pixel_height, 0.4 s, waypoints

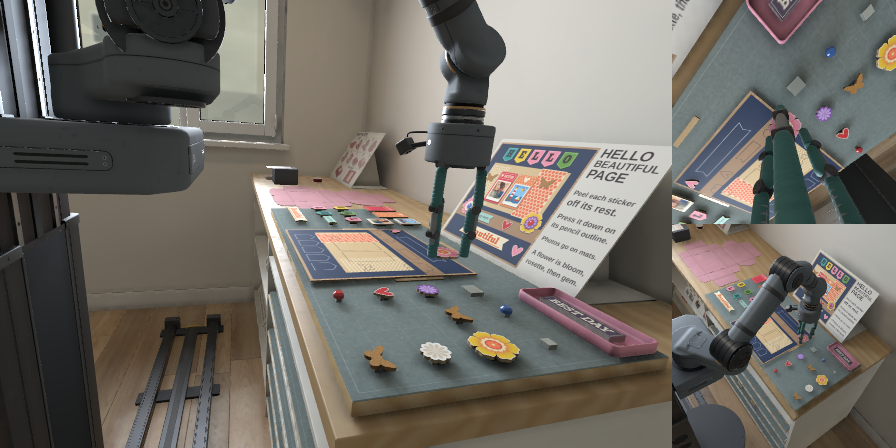R 195 173 581, 0 100 0, 20 0 -98, 50. Base. Camera 251, 2 25 97, 100 -7 0

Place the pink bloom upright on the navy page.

R424241073500404501495 B500499500
